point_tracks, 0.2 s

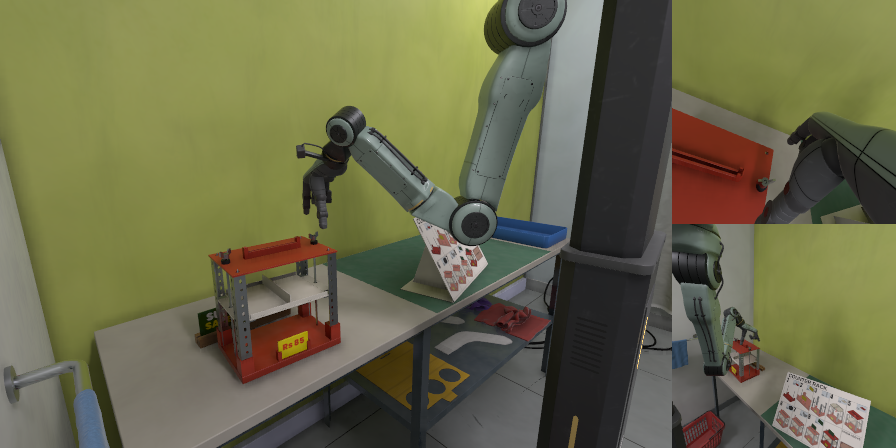R -57 -22 914, -6 96 27, -38 -27 89, 82, tips 20 -12 148, 20 125 148, 8 52 90, -14 48 80. Base. Camera 528, -2 -97 -24
0: (315.6, 168.8, 0.882)
1: (320.0, 219.7, 0.869)
2: (307.5, 210.0, 0.959)
3: (0.020, -0.012, 0.148)
4: (0.020, 0.125, 0.148)
5: (0.008, 0.052, 0.090)
6: (-0.014, 0.048, 0.080)
base: (0.000, 0.000, 0.000)

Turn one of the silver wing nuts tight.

0: (315.5, 168.8, 0.882)
1: (319.9, 219.7, 0.869)
2: (307.5, 210.0, 0.958)
3: (0.020, -0.011, 0.148)
4: (0.020, 0.125, 0.149)
5: (0.008, 0.052, 0.089)
6: (-0.014, 0.048, 0.079)
